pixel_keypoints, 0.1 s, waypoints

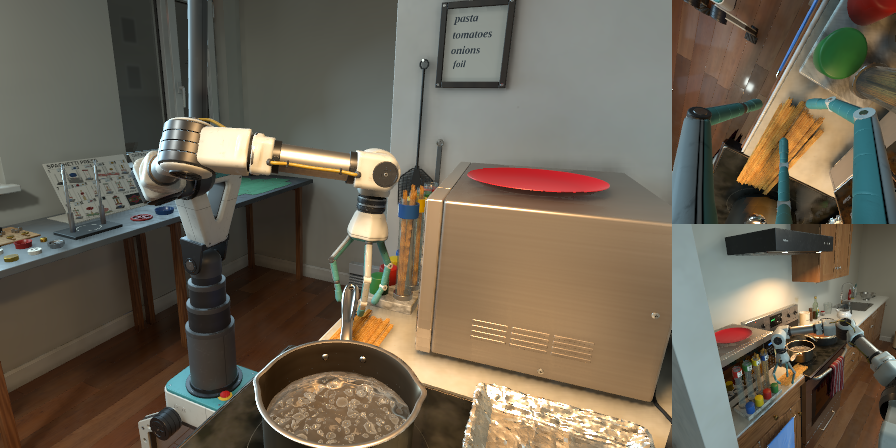R 48 169 920, -11 97 22, 89 20 -41, 74, tips 0 -43 200, 38 22 199, -37 21 199. Base. Camera 1384, 2 -96 -29

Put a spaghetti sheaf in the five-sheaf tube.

R526545507499615507540633505t500500500i500500500m500500500 B500500500
